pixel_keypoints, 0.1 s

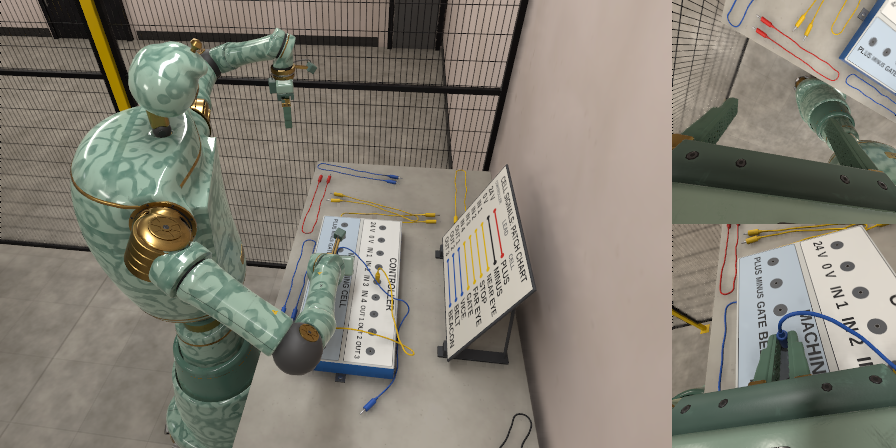R 2 101 1311, 12 -4 99, 99 6 -12, 11. L -147 -334 1426, 2 74 67, 12 66 -74, 110. Base. Camera 1024, -2 -74 -67

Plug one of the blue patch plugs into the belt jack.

R494561502496554502503555503 L447279500 B500500500
